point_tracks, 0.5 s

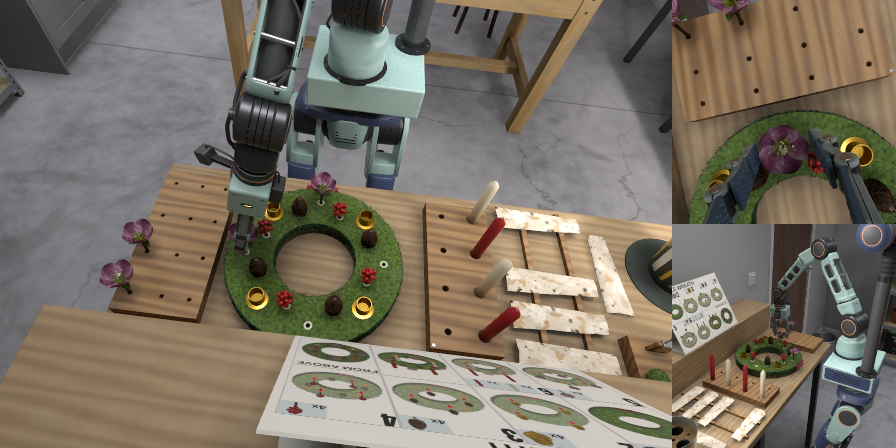R -174 11 742, -28 52 81, 7 -83 55, 62. Base. Camera 716, 7 -55 -83
0: (249.5, 192.2, 0.645)
1: (238.9, 247.7, 0.719)
2: (247.4, 211.3, 0.765)
base: (0.000, 0.000, 0.000)

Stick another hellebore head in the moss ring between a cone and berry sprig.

0: (237.6, 175.7, 0.609)
1: (227.2, 238.3, 0.681)
2: (238.0, 196.3, 0.732)
